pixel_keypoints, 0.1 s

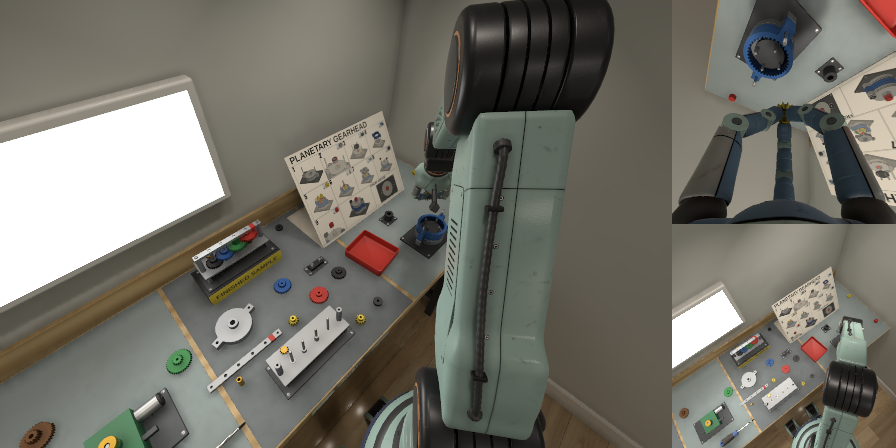R 261 -86 821, 16 33 93, -79 -52 32, 8, tips 0 -10 146, 10 5 145, -12 7 146. Base. Head -43 46. Camera 715, 0 -69 -72

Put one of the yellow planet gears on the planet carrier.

R602418563597464540590460538t500510495i489495494m514491492 B500500500 E501500
